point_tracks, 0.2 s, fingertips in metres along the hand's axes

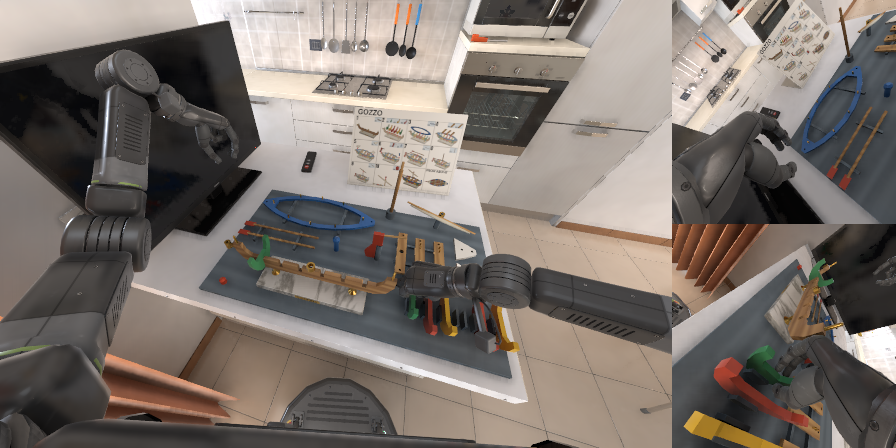R 196 174 567, 8 43 90, -97 -19 18, 16, tips 15 31 124, 24 62 126, 7 62 125, -10 40 66, -21 39 60. L -296 -183 596, 0 68 73, -67 55 -51, 25, tips 15 -27 124, 24 -67 125, 6 -67 125, -10 -40 66, -22 -39 60. Base. Head 3 47. Camera 1480, 0 -68 -73
0: (426.1, 282.5, 0.459)
1: (419.9, 293.5, 0.564)
2: (405.4, 290.0, 0.570)
3 thumb: (0.015, 0.031, 0.124)
4 index: (0.024, 0.062, 0.126)
5 middle: (0.007, 0.062, 0.125)
6 ring: (-0.010, 0.040, 0.066)
7 little: (-0.021, 0.039, 0.060)
10: (204.3, 106.4, 0.509)
11: (215.8, 157.7, 0.585)
12: (231.2, 151.1, 0.608)
13 thumb: (0.015, -0.027, 0.124)
14 index: (0.024, -0.067, 0.125)
15 middle: (0.006, -0.067, 0.125)
16 ring: (-0.010, -0.040, 0.066)
17 little: (-0.022, -0.039, 0.060)
base: (0.000, 0.000, 0.000)
head: (0.050, 0.819)

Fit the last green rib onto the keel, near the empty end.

0: (426.1, 282.5, 0.459)
1: (417.9, 293.0, 0.565)
2: (407.4, 290.5, 0.569)
3 thumb: (0.015, 0.036, 0.124)
4 index: (0.024, 0.056, 0.126)
5 middle: (0.007, 0.056, 0.125)
10: (204.4, 106.4, 0.509)
11: (215.7, 157.7, 0.585)
12: (231.4, 151.1, 0.608)
13 thumb: (0.015, -0.026, 0.125)
14 index: (0.024, -0.067, 0.126)
17 little: (-0.021, -0.039, 0.060)
head: (0.048, 0.818)
